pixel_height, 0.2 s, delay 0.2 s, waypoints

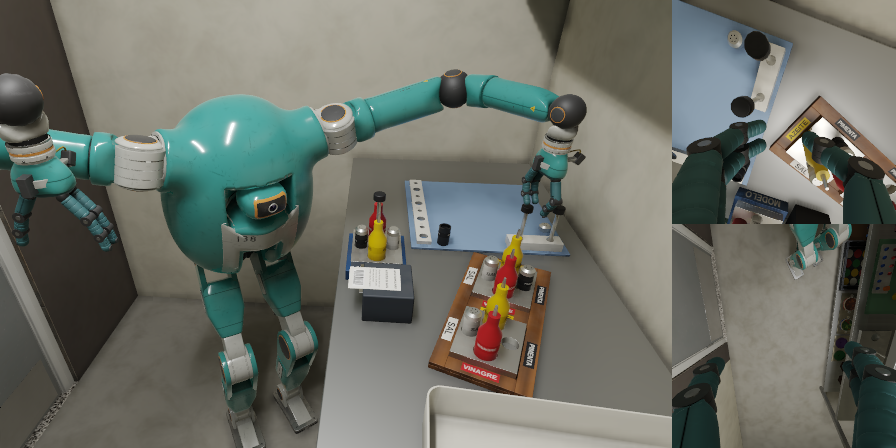R -455 422 634, 0 100 0, 100 0 -3, 126, tips 0 -75 146, 12 74 147, -12 74 147. L 489 533 953, 0 100 6, 20 6 -98, 38, tips 0 28 146, 12 -27 147, -12 -27 147. Base. Camera 707, 0 53 85, 100 0 0

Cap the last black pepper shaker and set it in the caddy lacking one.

R064238286500500500500 L541190168503499501499t500500500i500501500m500500500 B500500500
